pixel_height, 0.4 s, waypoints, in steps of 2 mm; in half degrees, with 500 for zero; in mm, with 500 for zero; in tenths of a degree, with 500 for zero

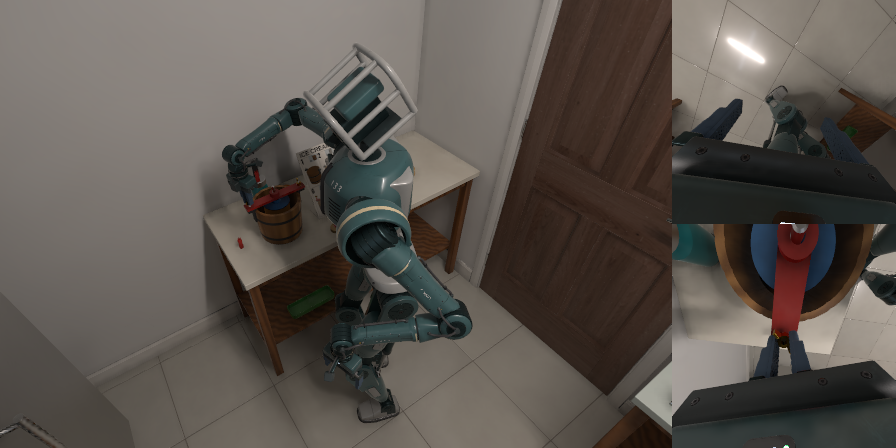R -391 961 1199, 4 100 2, 80 -2 -60, 16. L -45 1187 609, -3 100 2, -77 -4 64, 110. Base. Camera 1939, -4 68 74, 100 6 0

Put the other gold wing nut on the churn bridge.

R248201486500514500485 L342372376 B500500500
